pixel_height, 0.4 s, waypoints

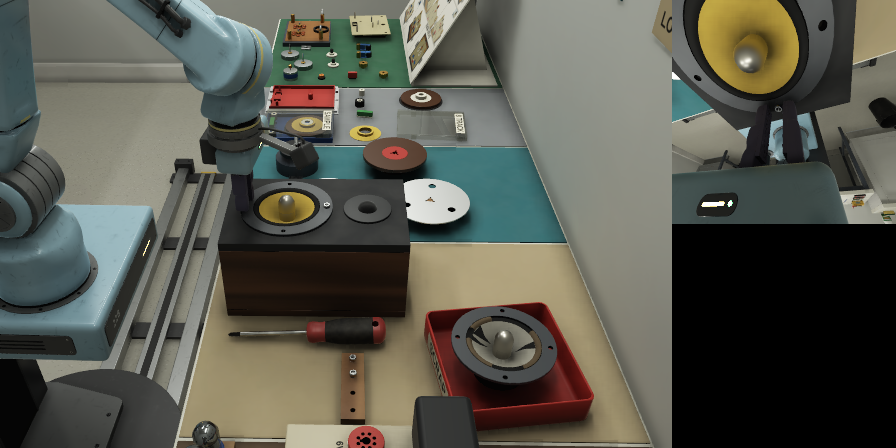R -124 496 721, 0 100 -1, -15 -1 -99, 15. Base. Camera 641, 0 60 80, 100 1 0

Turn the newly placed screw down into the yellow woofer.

R246198144500409500500 B500500500
